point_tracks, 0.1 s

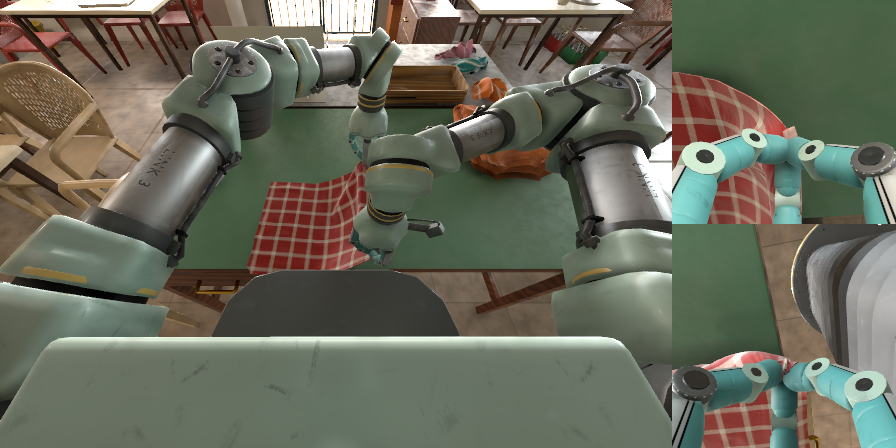R 78 57 480, 0 53 85, -65 65 -40, 0, tips 0 -9 143, 5 5 142, -5 3 142. L 78 -185 625, 0 53 85, 91 -36 22, 0, tips 0 8 142, 7 0 141, -8 -2 142. Base. Head 0 58. Camera 1388, 0 -53 -85
0: (381.3, 219.4, 0.378)
1: (374.2, 246.4, 0.484)
2: (368.8, 252.9, 0.476)
3: (0.000, -0.009, 0.143)
4: (0.005, 0.005, 0.142)
5: (-0.005, 0.003, 0.142)
10: (368.2, 116.9, 0.524)
11: (366.1, 155.8, 0.628)
12: (359.8, 157.9, 0.623)
13: (0.000, 0.008, 0.142)
14: (0.007, 0.000, 0.141)
15: (-0.008, -0.002, 0.142)
base: (0.000, 0.000, 0.000)
head: (-0.001, 1.012)

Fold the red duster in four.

0: (381.3, 219.8, 0.377)
1: (377.5, 242.8, 0.488)
2: (365.3, 257.5, 0.470)
3: (0.000, 0.013, 0.128)
4: (-0.021, -0.012, 0.118)
5: (0.021, -0.012, 0.119)
10: (368.2, 116.8, 0.523)
11: (369.6, 154.6, 0.629)
12: (356.2, 159.1, 0.620)
13: (0.000, -0.011, 0.128)
14: (-0.020, 0.011, 0.119)
15: (0.020, 0.011, 0.119)
base: (0.000, -0.059, -0.001)
head: (-0.003, 1.010)
